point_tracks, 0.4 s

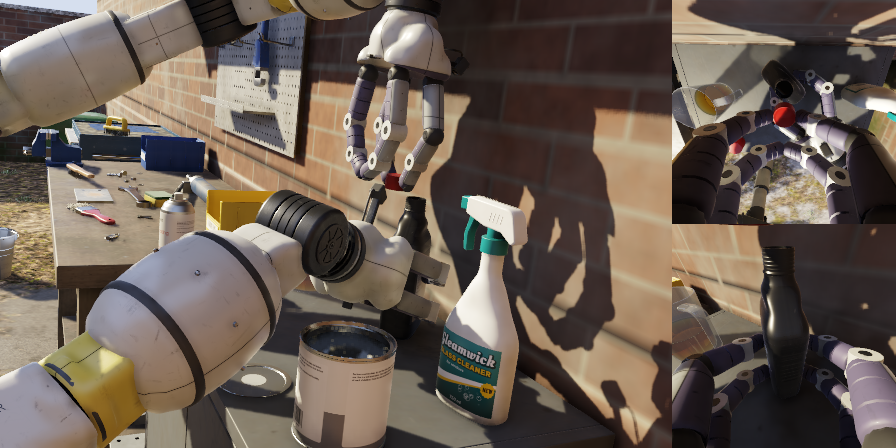R 106 103 1063, 44 28 86, 85 19 -49, 51, tips 29 -41 233, 29 35 232, -29 38 233, -29 -35 232. L 72 -82 1017, -17 97 17, 40 23 -89, 32, tips 29 29 234, 29 -29 234, -29 -10 228, -29 10 228. Camera 390, 10 -97 -21
0: (371.7, 270.8, 0.960)
1: (381.2, 281.7, 1.080)
2: (420.5, 292.0, 1.045)
3: (0.029, -0.041, 0.233)
4: (0.029, 0.035, 0.232)
5: (-0.029, 0.038, 0.233)
6: (-0.029, -0.035, 0.232)
10: (396.2, 92.4, 0.996)
11: (389.6, 172.9, 0.994)
12: (374.0, 167.5, 1.040)
13: (0.029, 0.029, 0.234)
14: (0.029, -0.029, 0.234)
15: (-0.029, -0.010, 0.228)
16: (-0.029, 0.010, 0.228)

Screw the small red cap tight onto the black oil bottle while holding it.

0: (371.8, 270.5, 0.960)
1: (385.2, 282.3, 1.077)
2: (416.4, 290.6, 1.049)
3: (0.029, -0.019, 0.226)
4: (0.029, 0.008, 0.223)
5: (-0.029, 0.008, 0.222)
6: (-0.029, -0.008, 0.223)
10: (410.6, 95.7, 1.008)
11: (401.8, 174.4, 1.013)
12: (390.3, 170.6, 1.045)
13: (0.029, 0.002, 0.223)
14: (0.029, 0.008, 0.219)
15: (-0.029, 0.007, 0.220)
16: (-0.029, -0.007, 0.220)
